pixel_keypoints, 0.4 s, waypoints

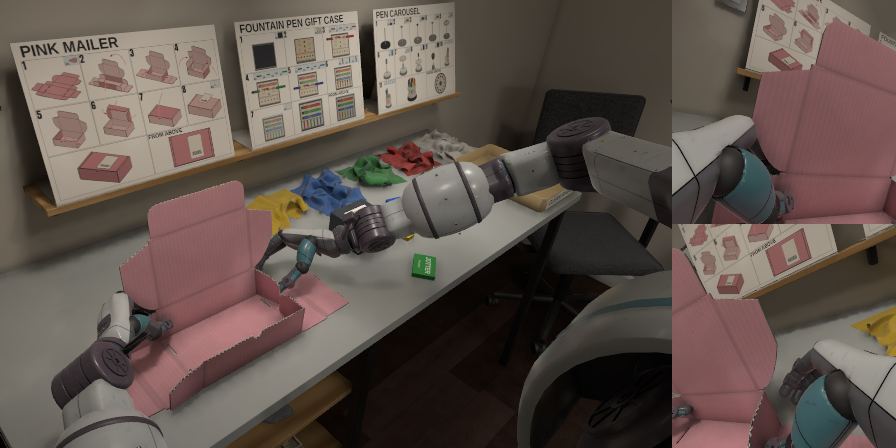R -146 116 1164, -62 75 -24, -72 -42 55, 55, tips 21 21 153, 29 96 155, 6 96 155. L -328 180 1015, 37 20 91, 68 61 -41, 0, tips 20 -47 152, 26 -67 154, 4 -62 153. Base. Camera 763, 10 -85 -52

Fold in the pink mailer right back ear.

R450523483425600480402572484t500499500i500500500m500500500 L281640505330650505325639505t497476490i503522490m503509495 B500500500
